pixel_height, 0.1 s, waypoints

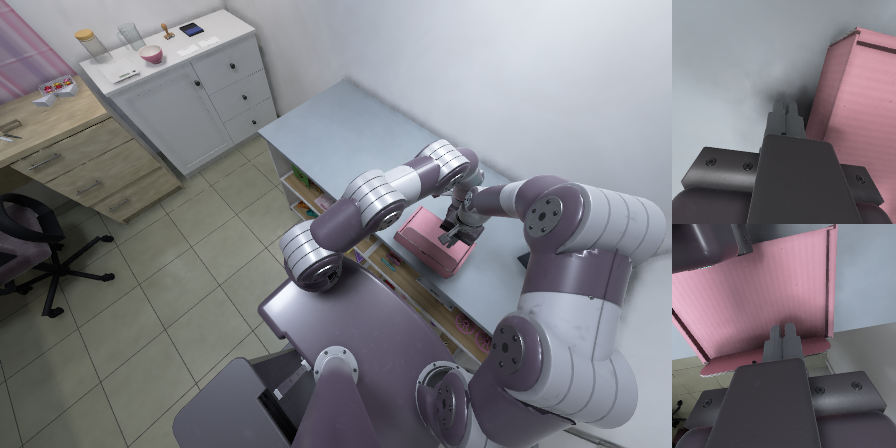R 360 670 269, 6 100 -6, 73 -9 -68, 5. L 447 748 376, 24 95 -18, -67 3 -74, 4. Base. Camera 789, 0 90 45, 100 0 0

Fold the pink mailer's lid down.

R448241119499500500503 L455222042500500500503 B500500500
